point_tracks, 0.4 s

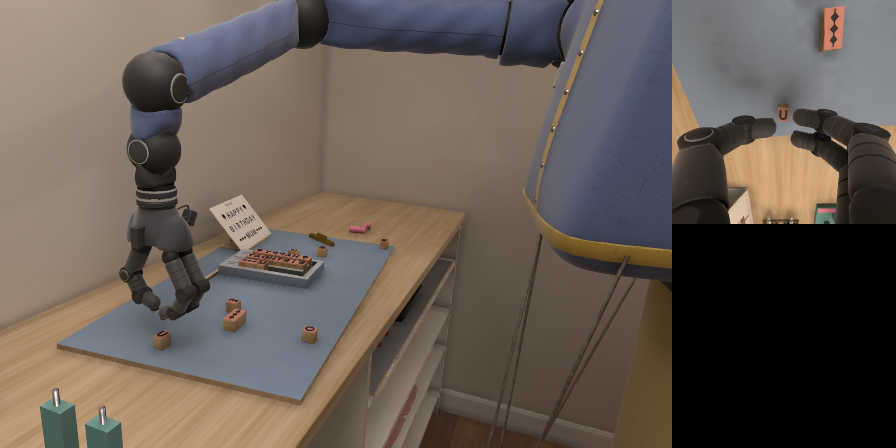R -283 141 830, -5 96 28, 89 16 -42, 18, tips 0 -21 159, 15 19 161, -15 19 161. Base. Camera 455, 5 -96 -28
0: (158.3, 239.6, 0.797)
1: (153.3, 306.8, 0.838)
2: (170.7, 312.2, 0.822)
3: (0.000, -0.021, 0.159)
4: (0.015, 0.019, 0.161)
5: (-0.015, 0.019, 0.161)
base: (0.000, 0.000, 0.000)

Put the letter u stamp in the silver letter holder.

0: (157.6, 244.0, 0.797)
1: (151.9, 310.9, 0.838)
2: (169.5, 316.6, 0.822)
4: (0.015, 0.020, 0.160)
5: (-0.015, 0.020, 0.161)
